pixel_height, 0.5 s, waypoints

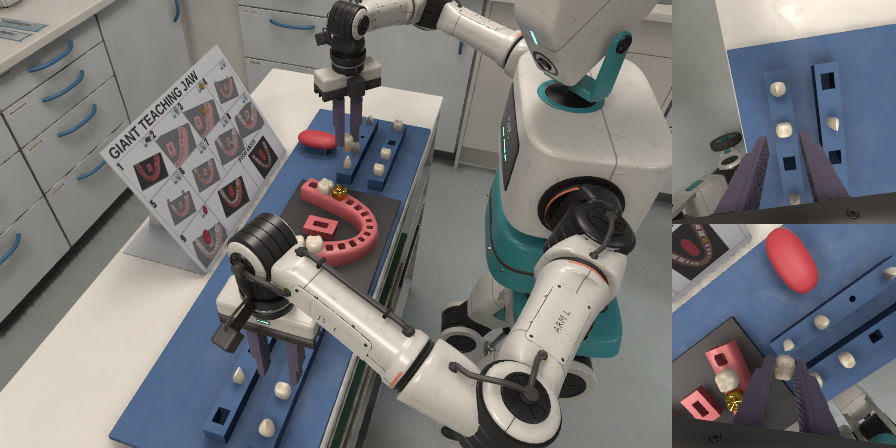R 26 666 939, 1 100 1, 89 -1 46, 24. L -79 682 389, 0 100 0, -95 0 31, 38. Base. Camera 799, 0 70 71, 100 0 0

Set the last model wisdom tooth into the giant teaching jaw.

R314158124499443502476 L279368117500500500500 B500500500
